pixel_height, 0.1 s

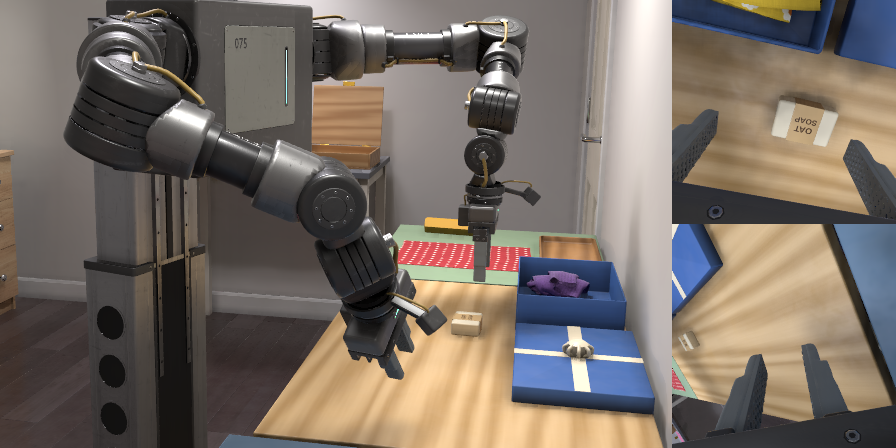R 86 403 1119, 30 77 57, -36 64 -68, 30. L 271 411 1625, 1 100 -1, -22 -1 -97, 104. Base. Camera 523, 0 20 98, 100 -1 0

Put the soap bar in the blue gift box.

R399357119500500500500 L470276098500500500499
